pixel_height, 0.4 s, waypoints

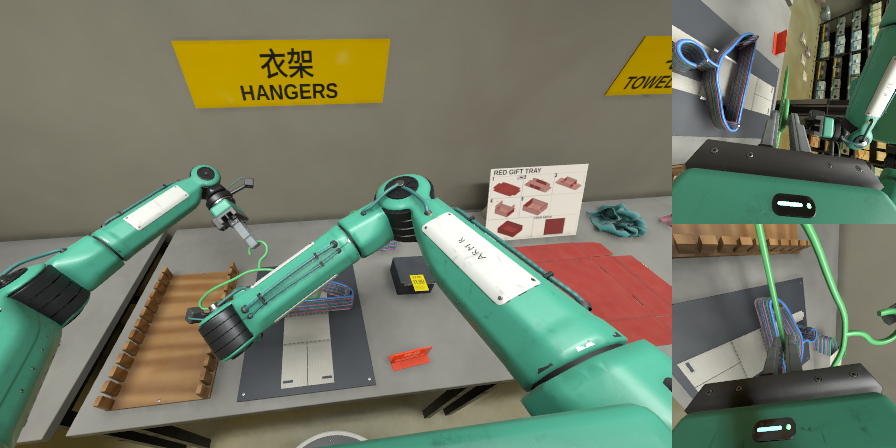R -191 562 308, -7 76 64, -8 -64 76, 6. L -215 467 429, 64 53 -56, 7 -76 -64, 16. Base. Camera 743, 0 68 73, 100 0 0

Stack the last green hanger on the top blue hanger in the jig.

R260304179499500500494 L250240279500499500506 B500500500
